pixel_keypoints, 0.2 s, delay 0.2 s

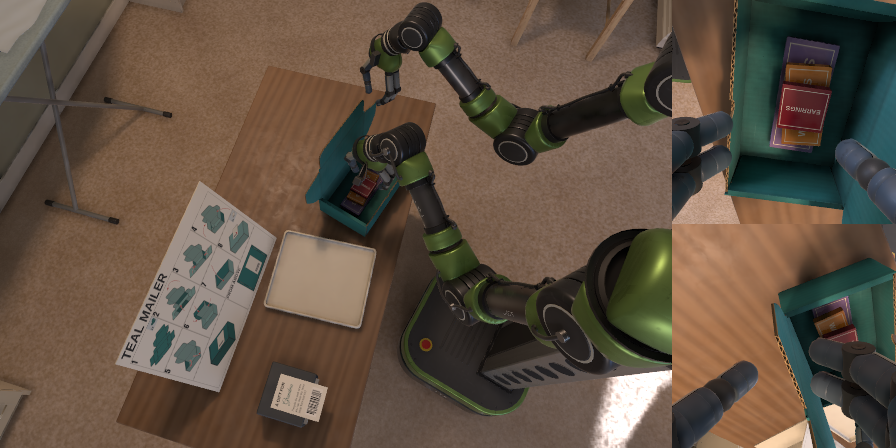R 103 -336 1181, -13 58 80, 66 65 -36, 32, tips 0 -25 145, 12 24 147, -12 24 146. L 86 -124 1167, 5 32 94, -87 -45 20, 64, tips 0 41 145, 12 -39 147, -12 -40 147. Base. Camera 1197, -1 -37 -93

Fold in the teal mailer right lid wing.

R549243500532296500546313500t500500500i500500500m500500500 L532403389516422403552444400t500500500i500500500m500500500 B500500500
